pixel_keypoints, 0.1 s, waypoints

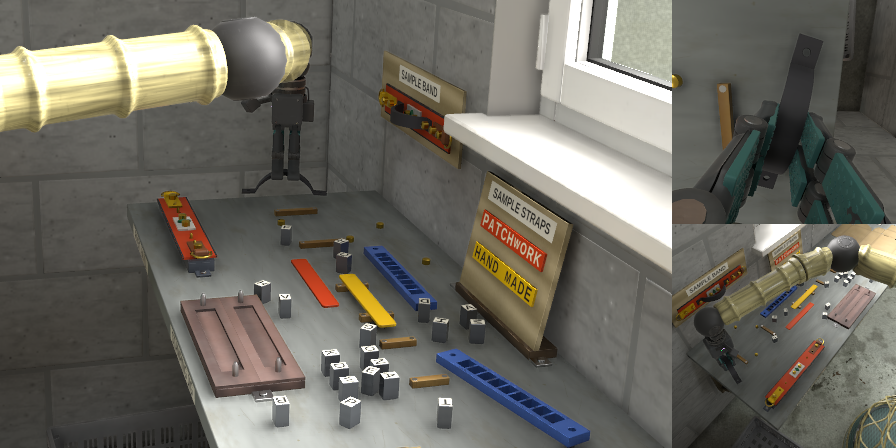R -94 -104 1995, -5 95 31, -2 -31 95, 21. Camera 612, 4 -95 -32

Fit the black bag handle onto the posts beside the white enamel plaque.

R445307492445406493442398491
